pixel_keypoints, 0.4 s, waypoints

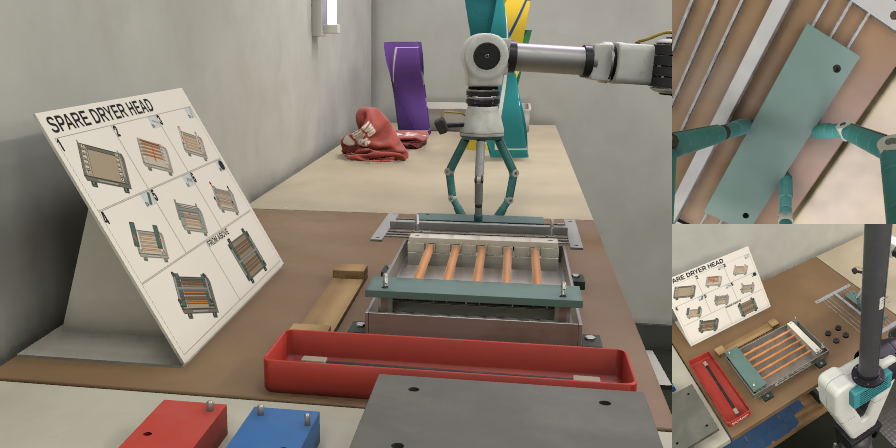R 263 -13 1644, 0 98 21, 20 -20 96, 67, tips 0 -45 200, 31 20 199, -31 20 199. Camera 325, 0 -98 -21

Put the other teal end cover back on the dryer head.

R644364493641468497642457489t500516499i497488499m502488498
